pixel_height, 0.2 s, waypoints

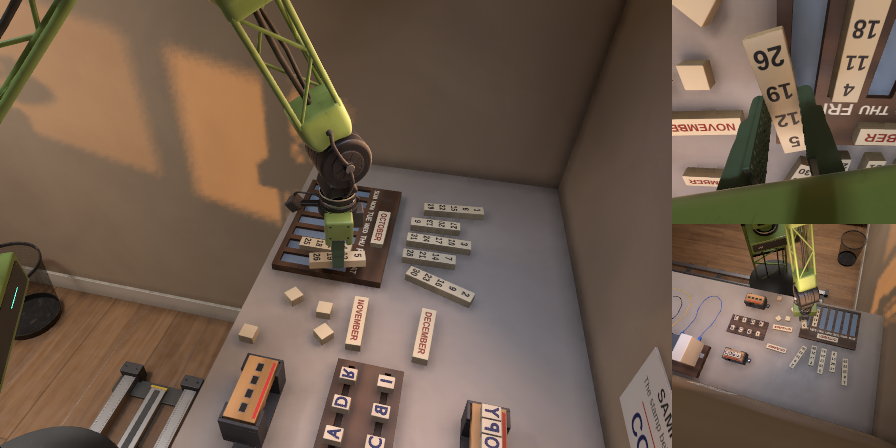R 4 650 670, 0 100 0, -5 0 100, 26. Base. Camera 702, 0 64 77, 100 0 0

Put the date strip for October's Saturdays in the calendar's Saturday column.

R321254044500525501489 B500500500
